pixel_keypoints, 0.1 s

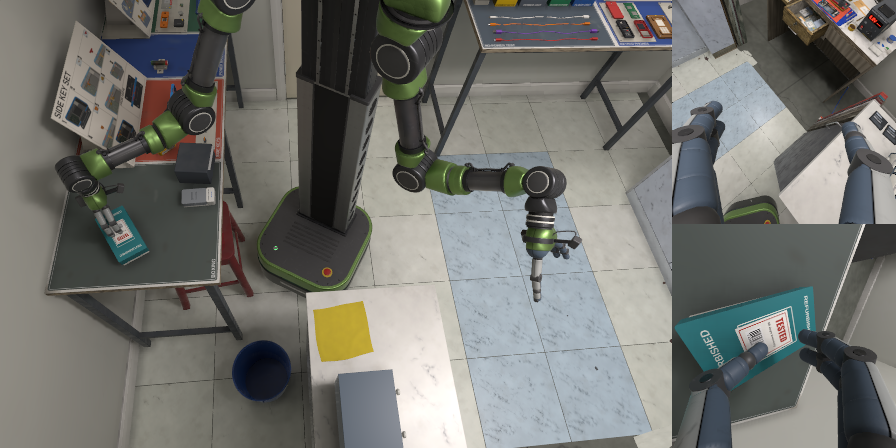R -672 10 1348, 18 78 60, 46 48 -75, 34, tips 0 -27 145, 12 24 146, -12 24 146. L 521 122 1087, 42 76 50, -61 64 -46, 126, tips 0 75 145, 12 -74 147, -12 -74 147. Base. Camera 1332, 6 -46 -89

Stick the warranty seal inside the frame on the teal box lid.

R260456506279499503281509509t500504499i500498499m500497499 L702519500699605500722543500 B500500500
